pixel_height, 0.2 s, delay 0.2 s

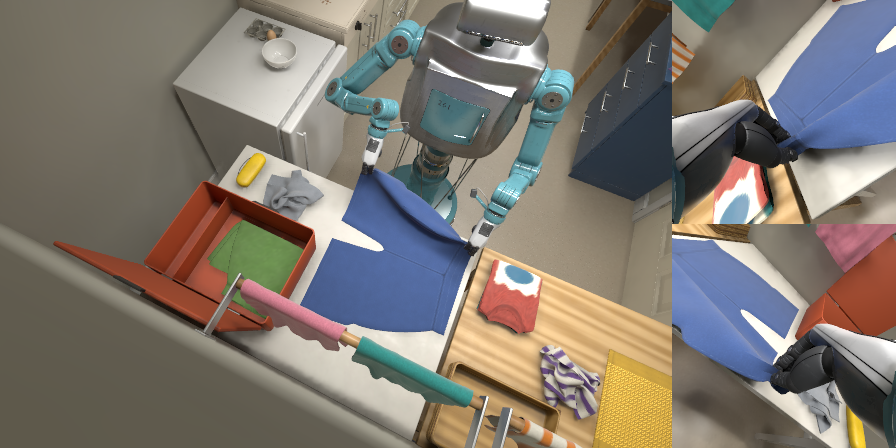R 137 1127 719, 0 100 0, -44 0 -90, 0, tips 16 38 125, 22 52 126, 5 53 125. L 471 1187 457, 0 100 0, 43 0 90, 2, tips 15 -38 125, 21 -54 126, 5 -55 125. Base. Camera 1278, 1 91 41, 100 -2 0

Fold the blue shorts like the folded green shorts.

R366171192500500500500t503531485i496479490m500491495 L468249111500500500498t504467484i498521490m500511494 B500500500
